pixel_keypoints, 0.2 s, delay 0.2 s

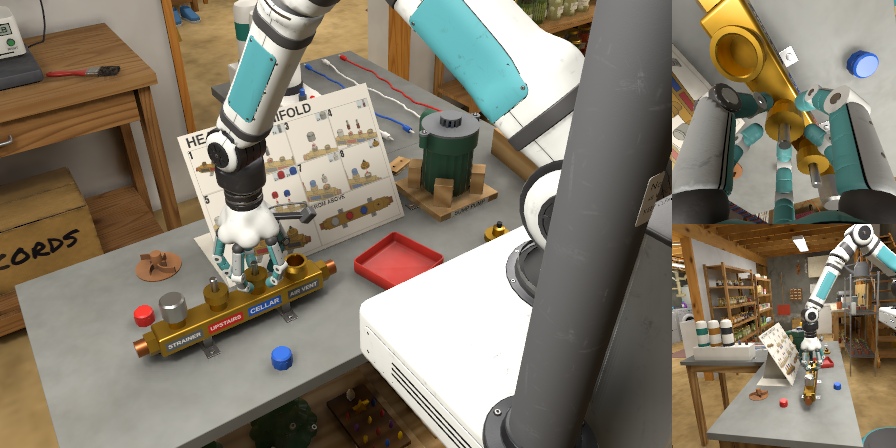R -139 84 1046, 4 81 59, -79 38 -47, 48, tips 0 -32 147, 30 -10 147, 18 26 146, -19 26 147, -30 -10 146. Base. Camera 783, -4 -81 -59

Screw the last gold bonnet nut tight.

R411487500423554508417589492t500504500i496502500m498497500r502496499l503502500 B500500500
